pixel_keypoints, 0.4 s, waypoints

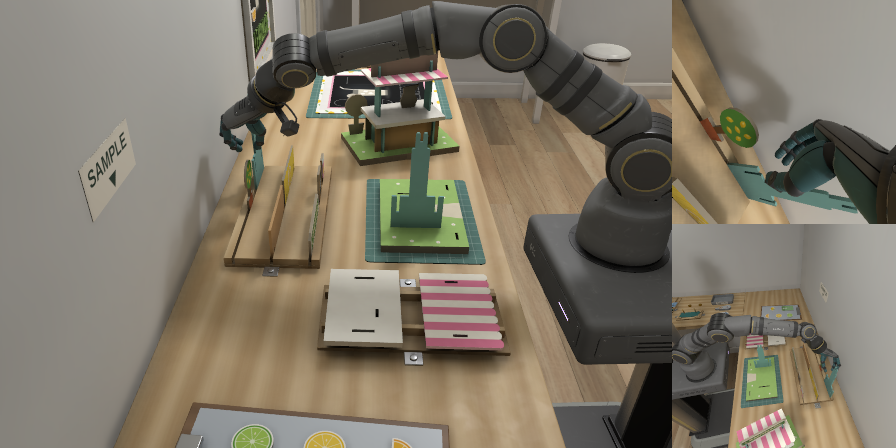R -157 -140 1053, 6 49 87, -100 1 7, 20, tips 13 23 104, 17 55 105, 3 56 105. Base. Camera 1385, -1 -84 -55

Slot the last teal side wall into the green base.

R403337538t500501500i500499500m500499500 B500500500
